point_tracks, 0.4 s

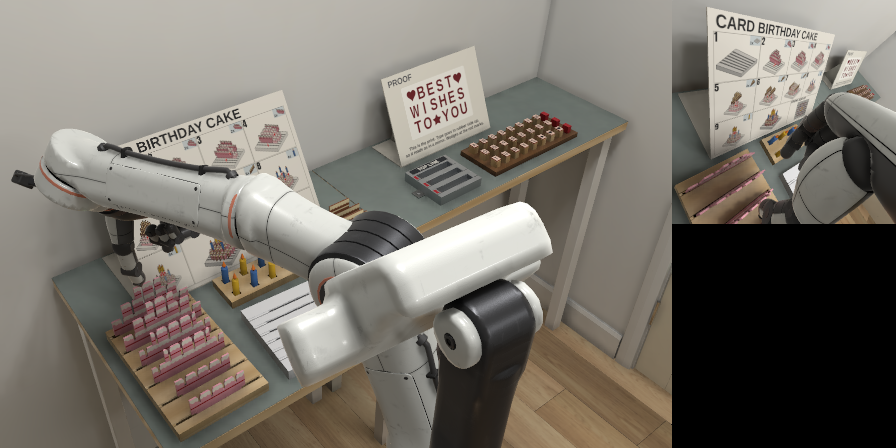R -290 53 1158, -1 78 62, 37 -57 73, 39, tips 21 24 177, 22 108 178, 9 62 105, -14 57 94, -30 56 85. Base. Camera 973, 0 -78 -62
0: (140.7, 195.6, 1.084)
1: (141.6, 268.2, 1.136)
2: (162.3, 245.6, 1.180)
3: (0.021, 0.024, 0.177)
4: (0.022, 0.108, 0.178)
5: (0.009, 0.062, 0.105)
6: (-0.014, 0.057, 0.094)
7: (-0.030, 0.056, 0.085)
base: (0.000, 0.000, 0.000)

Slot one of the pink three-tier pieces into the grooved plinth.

0: (134.0, 193.4, 1.111)
1: (131.7, 262.7, 1.167)
2: (159.3, 243.8, 1.204)
3: (0.021, 0.025, 0.176)
4: (0.021, 0.108, 0.178)
5: (0.009, 0.062, 0.106)
6: (-0.014, 0.058, 0.094)
7: (-0.030, 0.055, 0.084)
